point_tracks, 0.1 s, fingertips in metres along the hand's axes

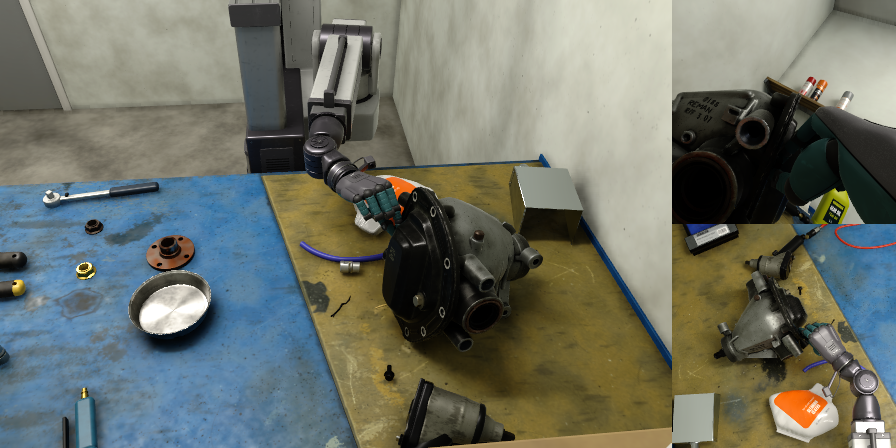R 109 9 933, 46 88 -8, 30 -24 -92, 0, tips 15 36 121, 17 57 121, 7 33 70, -8 29 64, -17 31 57. Camera 1703, 0 -73 -69
0: (364.1, 170.0, 0.943)
1: (392.9, 229.2, 0.943)
2: (397.4, 226.7, 0.924)
3 thumb: (0.015, 0.036, 0.121)
4 index: (0.017, 0.057, 0.121)
5 middle: (0.007, 0.033, 0.070)
6 ring: (-0.008, 0.029, 0.064)
7 little: (-0.017, 0.031, 0.057)

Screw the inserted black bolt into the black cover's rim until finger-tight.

0: (363.9, 169.5, 0.942)
1: (392.7, 228.8, 0.942)
2: (397.2, 226.2, 0.924)
4 index: (0.018, 0.057, 0.121)
7 little: (-0.016, 0.031, 0.058)
